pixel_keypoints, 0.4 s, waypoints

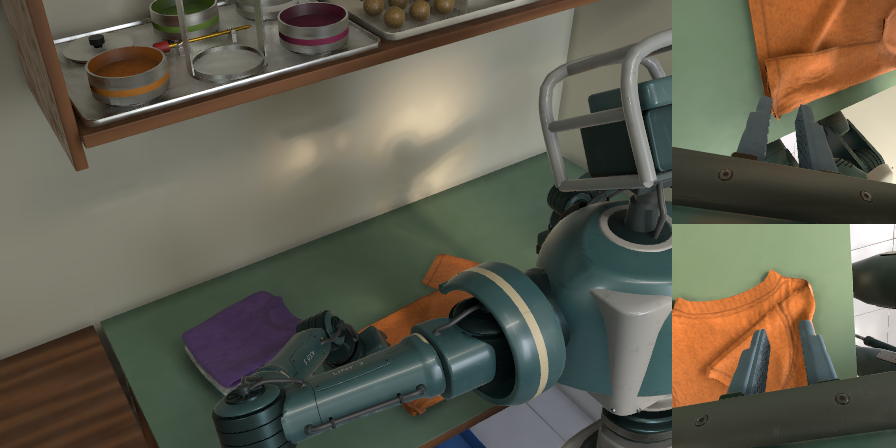R 446 135 1464, 10 86 51, 48 40 -78, 28. L 88 267 1305, 54 46 70, 78 -59 -21, 23. Base. Camera 1075, -4 -80 -59

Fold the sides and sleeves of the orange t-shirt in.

R684487537673552538690571536 L505629540545682527521689534 B500500500
